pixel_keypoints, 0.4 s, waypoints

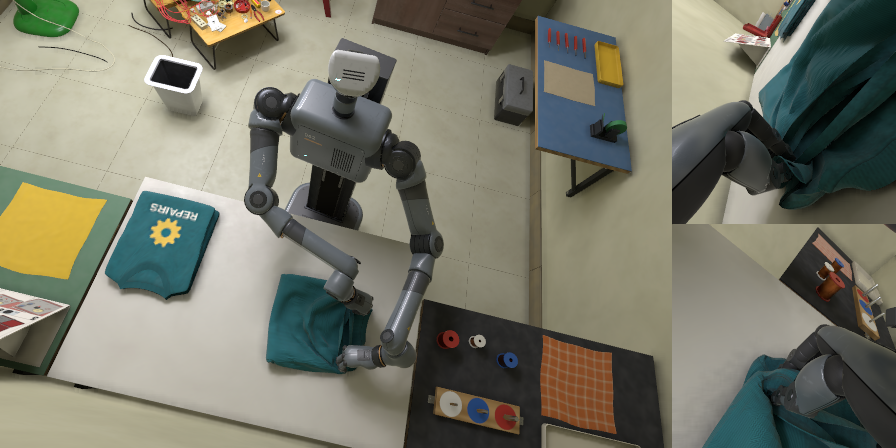R 72 278 1314, -19 36 91, 94 34 6, 1, tips 15 37 124, 24 54 125, 6 54 126, -13 48 121. L 32 453 1233, -34 57 75, 94 24 24, 0, tips 11 -39 123, 24 -48 124, 6 -55 128, -13 -48 121. Base. Camera 1324, 13 -38 -92

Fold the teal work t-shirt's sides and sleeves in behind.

R518610498509617499511619498t508543475i498475487m500484491r500500500 L508688499498704500493702501t512461478i498522488m500520489r499500500 B500500536
